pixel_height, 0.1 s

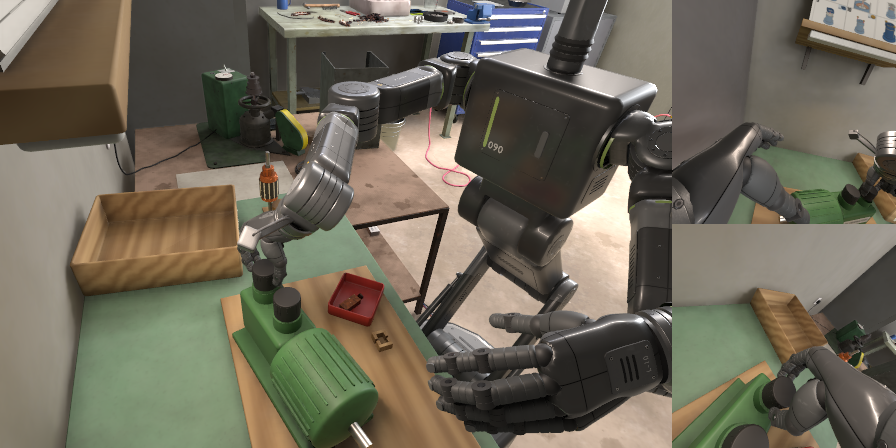R -93 488 504, 0 100 0, -74 0 67, 42, tips 14 17 124, 23 74 126, 6 74 125, -10 42 56, -22 42 51. L 150 320 243, -64 58 51, 72 20 67, 96, tips 15 12 123, 21 -106 124, 4 -106 125, -13 -107 122, -28 -104 102. Base. Camera 670, 3 60 80, 100 -6 0

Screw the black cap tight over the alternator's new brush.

R264270182500452500508t501498500i500506500m500505500r500499502l500499501 L473343349500500500500 B500500500
